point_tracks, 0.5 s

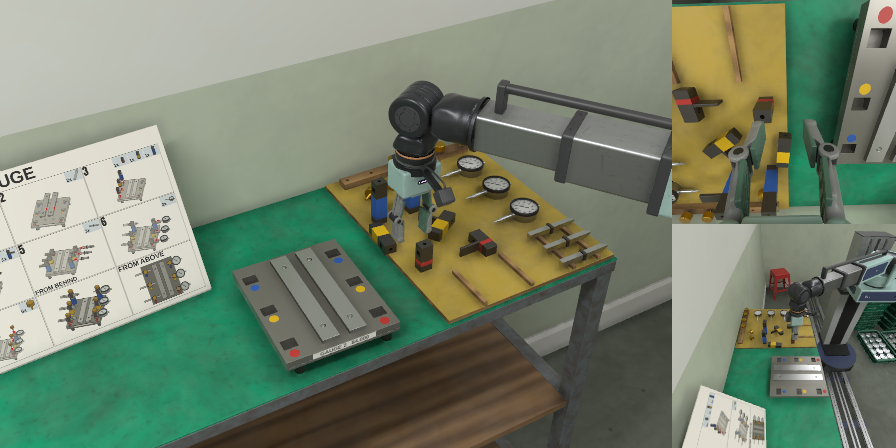R 129 7 1340, 2 80 60, -88 29 -37, 42. Base. Camera 926, -3 -80 -60
0: (413.3, 167.5, 1.268)
1: (425.7, 221.5, 1.351)
2: (395.1, 232.2, 1.328)
base: (0.000, 0.000, 0.000)

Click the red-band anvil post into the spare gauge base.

0: (427.6, 171.0, 1.287)
1: (439.4, 223.5, 1.371)
2: (409.6, 234.6, 1.348)
